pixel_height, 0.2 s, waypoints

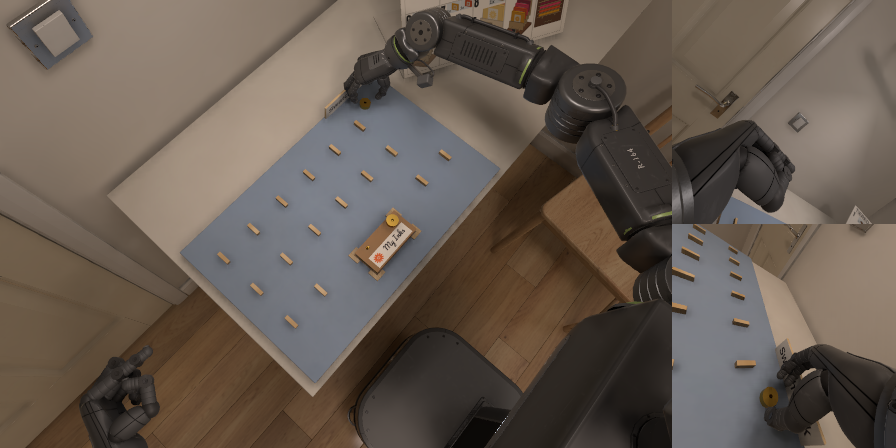R 91 818 579, 0 100 0, -100 0 -6, 36, tips 12 15 104, 20 64 105, 5 64 105, -8 34 56, -18 33 50. L -196 528 28, 47 -1 88, 88 -1 -47, 0, tips 18 -37 67, 15 -40 105, 5 -37 63, -8 -34 56, -19 -32 50. Camera 868, 3 94 33, 100 -3 0

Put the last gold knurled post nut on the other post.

R366096050500501500501t500500500i501501500m500500500r500500499l500500500 L146355340t500500500i500500500m500500500r500500501l500500501
